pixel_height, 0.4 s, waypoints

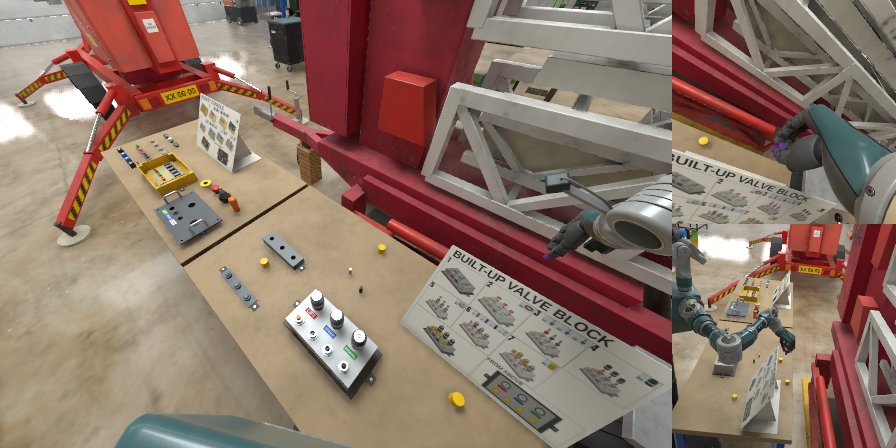R 447 379 257, 1 100 1, 75 -1 66, 2, tips 16 37 124, 24 54 125, 7 55 125, -10 43 56, -22 42 51. Base. Camera 736, 0 76 66, 100 0 0

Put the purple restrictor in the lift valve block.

R500243353500422500498t500512496i499494498m499494497r500500500l501500500 B500500500
